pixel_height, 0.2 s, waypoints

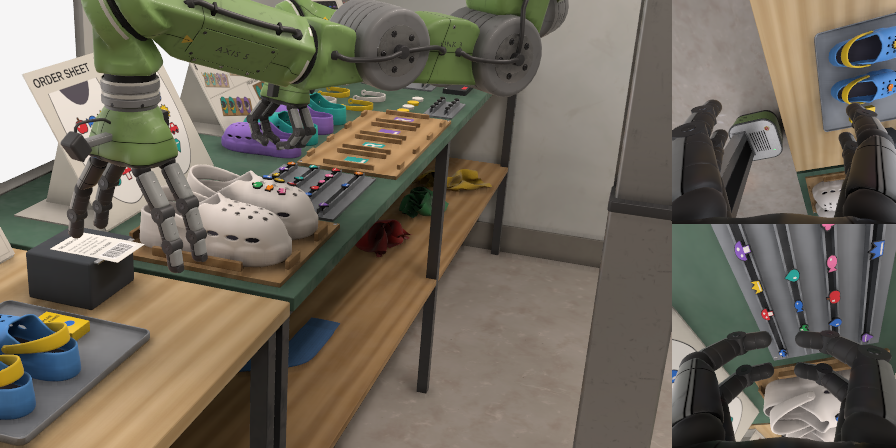R -92 540 1803, -13 99 -10, 83 5 -56, 22, tips 19 -19 131, 18 19 131, -18 18 130, -18 -19 131. L -201 399 970, 0 100 0, -83 0 56, 126, tips 18 74 147, 18 -74 147, -18 -74 147, -18 74 147. Base. Camera 626, 2 36 93, 100 -4 0

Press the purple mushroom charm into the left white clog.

R278148072500483497501i500500500m500500500r500500500 B500500500
